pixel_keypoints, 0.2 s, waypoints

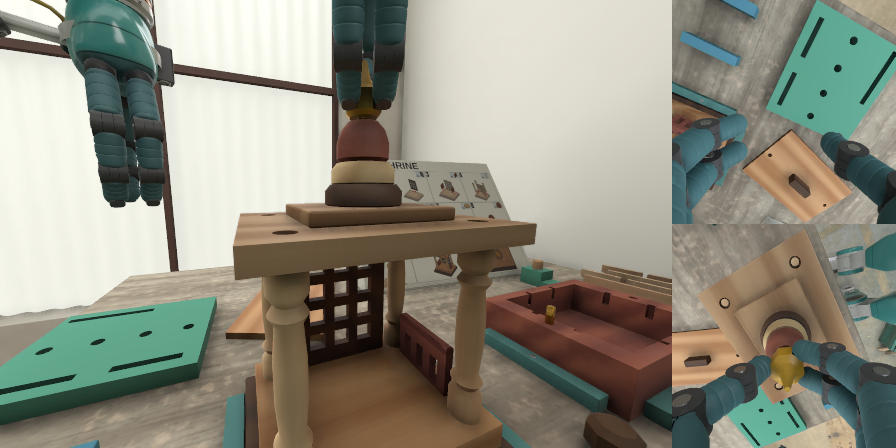R 21 -94 172, 0 99 14, -8 14 -99, 15, tips 0 -17 145, 12 14 146, -12 17 146. L -194 -35 227, 0 99 14, -68 -10 72, 55, tips 0 36 145, 12 -35 147, -12 -35 147. Base. Camera 199, 0 -99 -14

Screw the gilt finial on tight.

R531087497534313450522299552t500521490i500485494m500482493 L280237501294444507299443493t500500500i500499500m500500500 B500500500
